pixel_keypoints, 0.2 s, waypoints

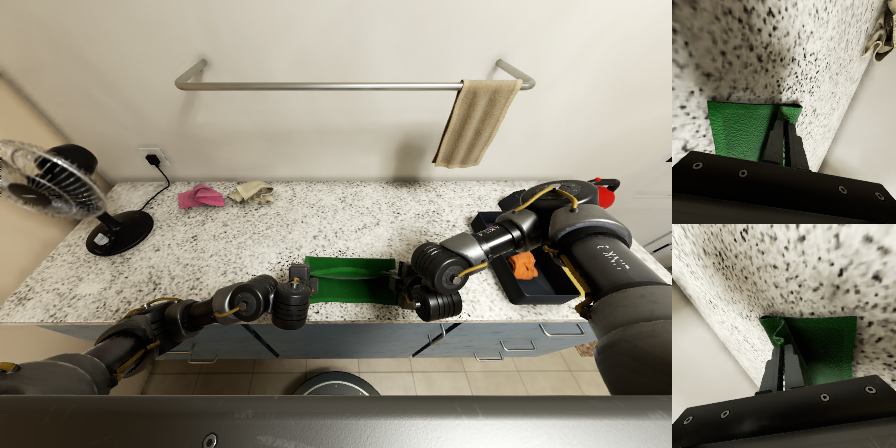R 169 152 661, -16 -2 99, -13 99 0, 4. L -92 151 664, 0 -7 100, -1 -100 -7, 4. Base. Head 0 50. Camera 920, 0 -64 -77

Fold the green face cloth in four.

R577603502557577501556584502 L463604501468576501468584500 B500500500 E501500
